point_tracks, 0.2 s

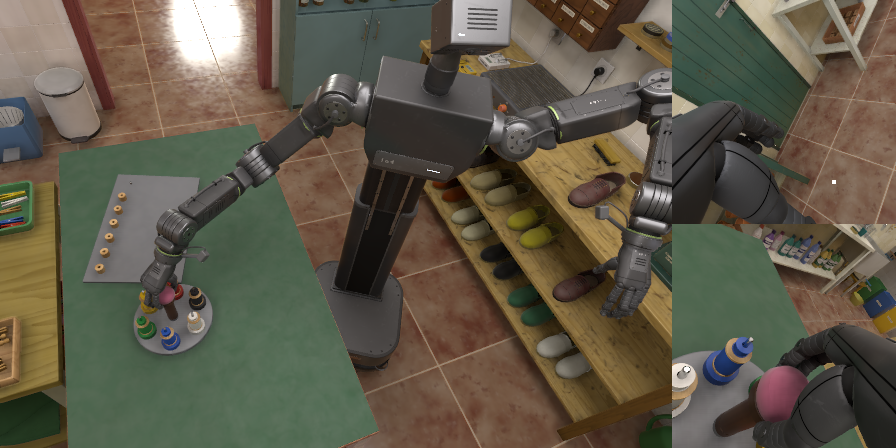R -429 182 1081, -11 60 79, -52 65 -56, 39, tips 13 15 105, 21 66 106, 5 67 106, -9 35 50, -18 34 45. L 547 137 881, -12 59 79, 18 -78 61, 81, tips 13 10 103, 18 -89 104, 3 -90 105, -11 -90 102, -24 -88 86. Base. Camera 1156, 12 -60 -79
0: (154.5, 270.8, 0.986)
1: (173.6, 286.6, 1.098)
2: (156.4, 303.9, 1.065)
3: (0.013, 0.015, 0.105)
4: (0.021, 0.066, 0.106)
5: (0.005, 0.067, 0.106)
6: (-0.009, 0.035, 0.050)
7: (-0.018, 0.034, 0.045)
10: (641.4, 259.0, 0.785)
11: (596.3, 269.2, 0.911)
12: (606.1, 311.8, 0.850)
13: (0.013, 0.010, 0.103)
14: (0.018, -0.089, 0.104)
15: (0.003, -0.090, 0.105)
16: (-0.011, -0.090, 0.102)
17: (-0.024, -0.088, 0.086)
base: (0.000, 0.000, 0.000)

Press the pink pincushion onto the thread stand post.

0: (154.4, 270.4, 0.986)
1: (174.1, 285.7, 1.099)
2: (155.7, 304.2, 1.063)
3: (0.013, 0.012, 0.105)
4: (0.021, 0.069, 0.106)
5: (0.005, 0.069, 0.106)
6: (-0.009, 0.035, 0.048)
7: (-0.018, 0.035, 0.044)
10: (641.4, 258.7, 0.786)
11: (596.2, 269.0, 0.912)
12: (606.1, 311.6, 0.851)
